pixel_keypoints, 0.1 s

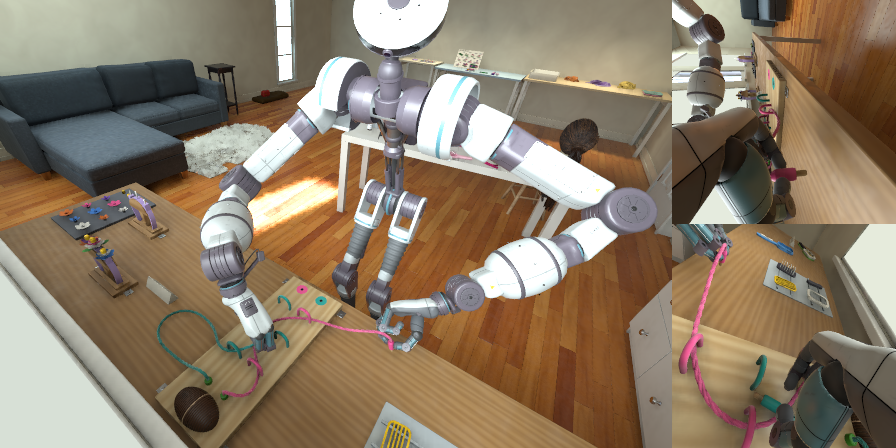R -212 314 841, -12 74 66, 62 57 -53, 11, tips 24 35 132, 26 79 134, 9 54 92. L 145 334 842, -50 84 -23, 83 37 -42, 3, tips 23 -40 134, 27 -72 136, 9 -55 82. Base. Camera 813, 5 -81 -59

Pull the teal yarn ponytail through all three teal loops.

R419639516419665517425681512t500499501i499502501m500500501 L571621500554682502549677498t500496499i500503499m500500500 B500500500
